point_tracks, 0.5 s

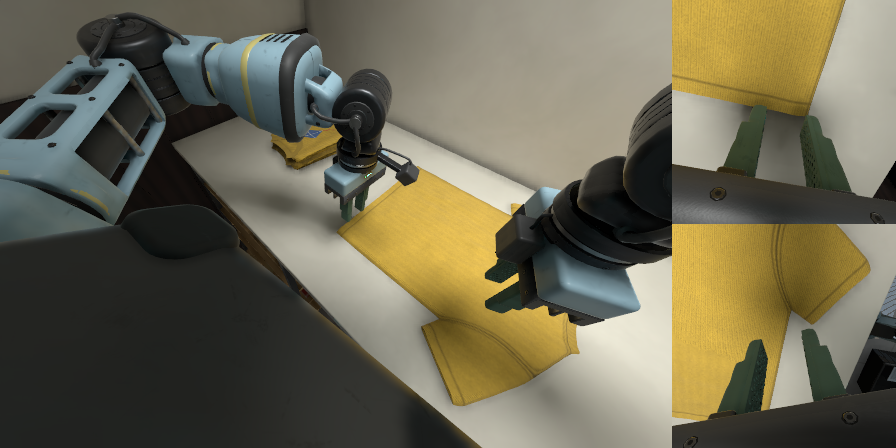R 203 81 281, 0 60 80, -37 75 -56, 30. L 35 -29 462, 0 61 80, -71 56 -43, 30. Base. Head 38 53. Camera 422, 0 -60 -80
0: (582.3, 234.8, 0.185)
1: (496.5, 270.5, 0.295)
2: (498.0, 307.0, 0.267)
10: (356.8, 160.7, 0.367)
11: (343.8, 215.3, 0.452)
12: (360.2, 202.5, 0.473)
base: (0.000, 0.000, 0.000)
head: (0.659, 0.926)

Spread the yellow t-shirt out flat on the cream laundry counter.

0: (559.0, 278.5, 0.199)
1: (492.6, 300.3, 0.306)
2: (478.5, 330.1, 0.284)
10: (356.6, 164.4, 0.373)
11: (343.7, 217.8, 0.458)
12: (360.1, 205.1, 0.479)
